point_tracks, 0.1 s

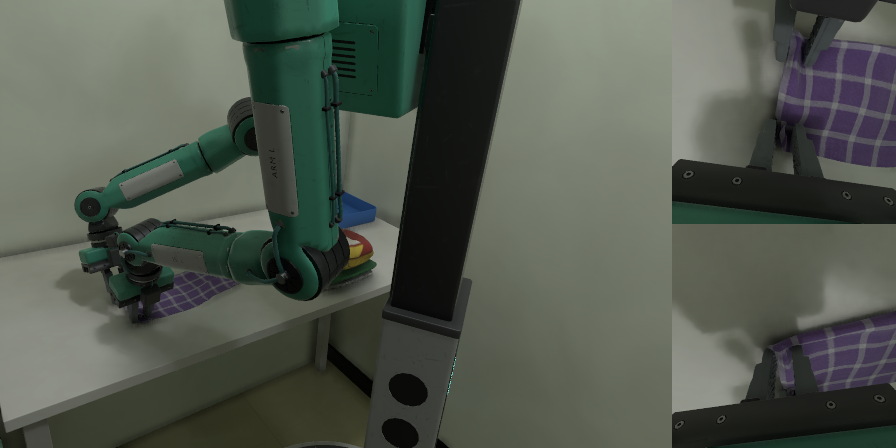R -473 160 1037, 16 97 19, 68 -25 69, 18. L -410 188 984, -29 75 60, 70 -26 67, 18. Base. Camera 603, 9 -92 -38
0: (107.2, 243.3, 1.015)
1: (112.2, 298.6, 1.024)
2: (129.3, 292.5, 1.050)
10: (142.0, 273.7, 0.913)
11: (148.2, 309.3, 0.997)
12: (130.2, 316.4, 0.971)
base: (0.000, 0.000, 0.000)

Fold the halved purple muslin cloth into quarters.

0: (109.3, 244.3, 1.018)
1: (114.8, 299.2, 1.029)
2: (130.7, 293.5, 1.053)
10: (143.8, 274.3, 0.916)
11: (149.1, 310.3, 0.999)
12: (132.4, 316.8, 0.975)
